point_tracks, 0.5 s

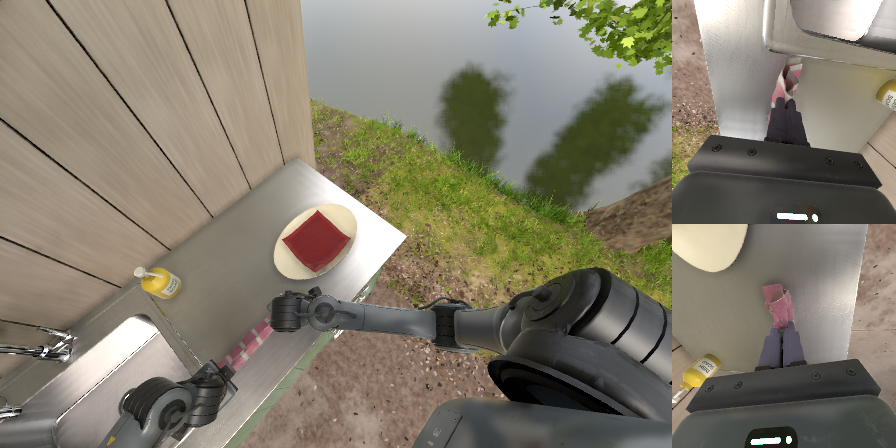R -149 260 772, -21 32 92, 71 70 -8, 7. L -295 393 695, -20 31 93, -70 -71 8, 2. Base. Camera 916, 0 -50 -87
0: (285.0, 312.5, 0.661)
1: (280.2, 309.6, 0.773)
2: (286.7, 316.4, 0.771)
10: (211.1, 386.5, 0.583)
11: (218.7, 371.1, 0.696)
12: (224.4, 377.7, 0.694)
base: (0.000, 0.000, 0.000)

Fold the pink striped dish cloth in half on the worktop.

0: (253.0, 277.9, 0.639)
1: (260.4, 287.6, 0.748)
2: (266.4, 293.8, 0.740)
10: (172.0, 350.0, 0.560)
11: (193.8, 349.0, 0.670)
12: (199.3, 356.4, 0.662)
